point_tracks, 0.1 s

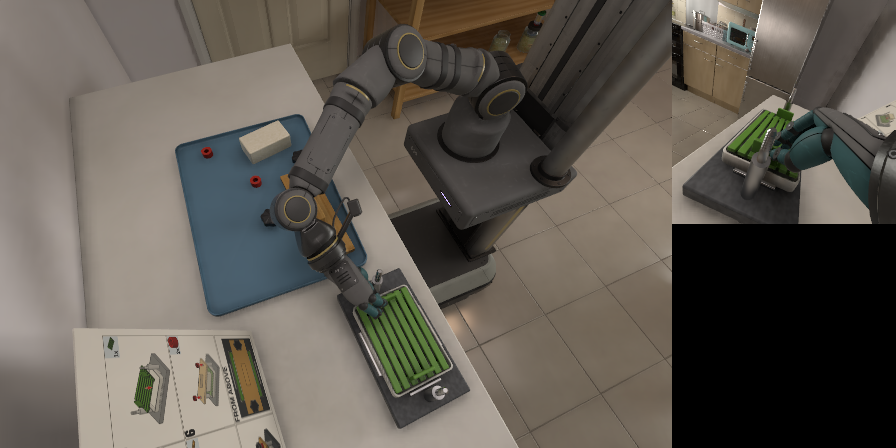R 71 132 619, 49 47 73, 32 68 -65, 0, tips 14 33 103, 21 45 106, 6 44 105. Base. Camera 674, 1 -49 -87
0: (343.3, 274.7, 0.531)
1: (374.5, 295.5, 0.625)
2: (379.1, 305.2, 0.612)
3: (0.014, 0.033, 0.103)
4: (0.021, 0.045, 0.106)
5: (0.006, 0.044, 0.105)
base: (0.000, 0.000, 0.000)

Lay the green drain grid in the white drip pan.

0: (345.0, 275.5, 0.533)
1: (377.1, 296.5, 0.626)
2: (381.6, 306.1, 0.613)
3: (0.020, 0.069, 0.080)
4: (0.014, 0.022, 0.093)
5: (0.003, 0.025, 0.092)
base: (0.000, 0.000, 0.001)
